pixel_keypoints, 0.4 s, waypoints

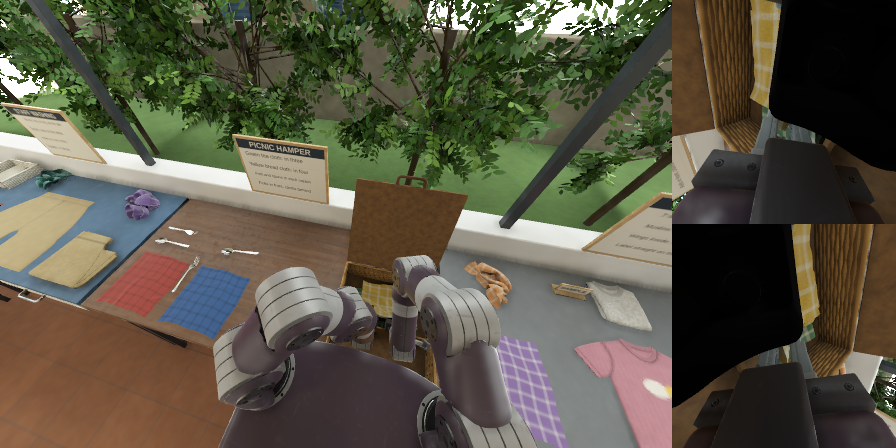R 236 361 871, 19 0 98, 19 -98 -4, 20. L 120 337 893, 19 0 98, -19 98 4, 20. Base. Head 15 48. Camera 959, 0 -67 -74

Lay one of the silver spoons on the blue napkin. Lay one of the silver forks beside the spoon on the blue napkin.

R565663441560649449562633450 L525648445526636451529620453 B500500500
